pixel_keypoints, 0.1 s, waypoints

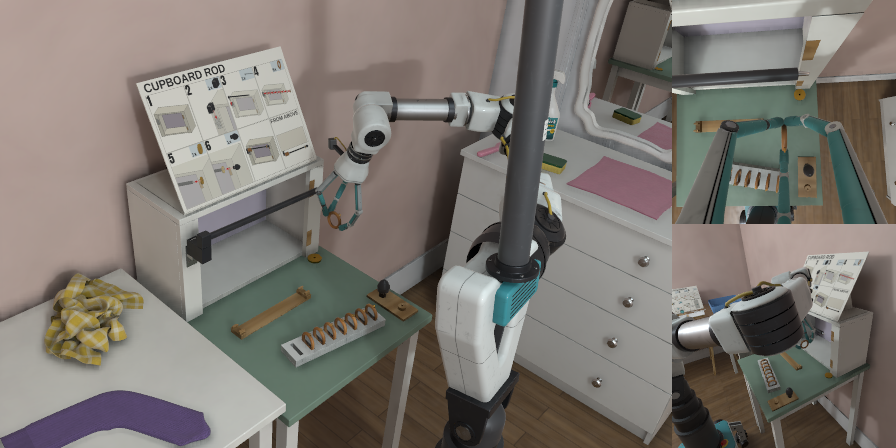R -16 -29 1724, -34 65 69, 93 9 37, 29, tips 0 -7 199, 6 3 200, -43 25 199. Base. Camera 1133, 7 -84 -54

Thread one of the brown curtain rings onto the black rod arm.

R515402520492448521504450518t500503499i495499498m508495499 B500500500
